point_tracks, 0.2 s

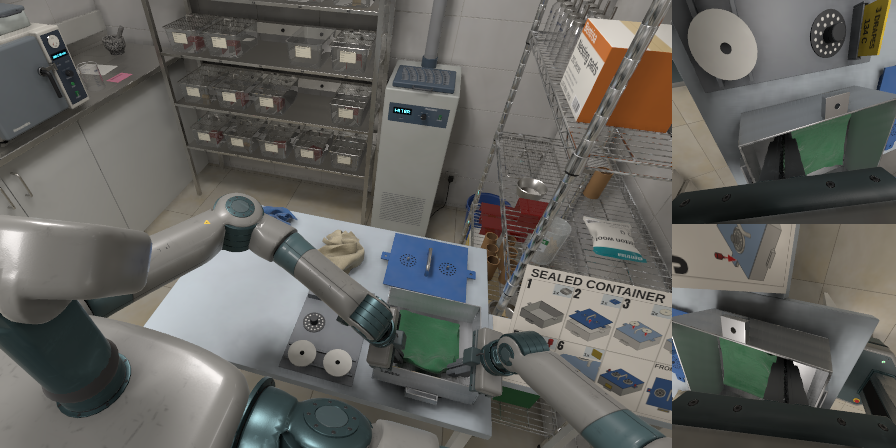R 285 357 923, -24 46 85, -25 82 -52, 3. L 153 333 945, 33 57 75, 25 -82 51, 4. Base. Camera 912, 2 -74 -68
0: (479.9, 362.3, 0.820)
1: (452.5, 365.0, 0.929)
2: (451.7, 374.5, 0.917)
10: (385.3, 340.0, 0.855)
11: (397.2, 351.6, 0.951)
12: (395.7, 361.1, 0.939)
base: (0.000, 0.000, 0.000)

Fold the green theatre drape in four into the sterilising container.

0: (480.2, 360.4, 0.822)
1: (452.6, 362.5, 0.931)
2: (451.4, 378.1, 0.910)
10: (386.9, 338.3, 0.857)
11: (398.2, 349.8, 0.955)
12: (395.7, 364.7, 0.934)
